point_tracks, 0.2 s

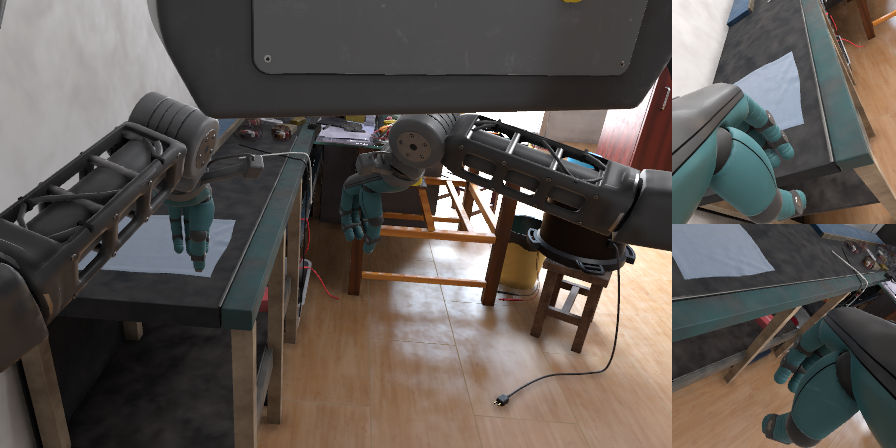R 38 22 784, -5 91 42, -46 -40 80, 30, tips 15 24 124, 21 70 125, 4 70 125, -12 71 122. L -188 40 702, -6 90 42, 24 42 -87, 31, tips 15 -24 124, 21 -70 126, 4 -70 125, -12 -71 122. Base. Camera 1097, 6 -91 -42
0: (365.8, 162.8, 0.734)
1: (368.0, 244.5, 0.764)
2: (351.7, 230.8, 0.805)
3: (0.015, 0.024, 0.124)
4: (0.021, 0.070, 0.125)
5: (0.004, 0.070, 0.125)
6: (-0.012, 0.071, 0.122)
10: (192.8, 169.6, 0.652)
11: (198.2, 261.4, 0.680)
12: (198.0, 243.8, 0.725)
13: (0.015, -0.024, 0.124)
14: (0.021, -0.070, 0.126)
15: (0.004, -0.070, 0.125)
16: (-0.012, -0.071, 0.122)
base: (0.000, 0.000, 0.000)

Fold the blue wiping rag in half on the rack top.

0: (365.9, 162.3, 0.735)
1: (368.0, 243.9, 0.765)
2: (351.7, 230.2, 0.805)
4: (0.021, 0.070, 0.126)
5: (0.004, 0.069, 0.125)
10: (193.2, 169.2, 0.653)
11: (198.4, 260.9, 0.681)
12: (198.2, 243.3, 0.726)
15: (0.004, -0.069, 0.125)
16: (-0.013, -0.071, 0.122)
base: (0.047, -0.020, 0.119)
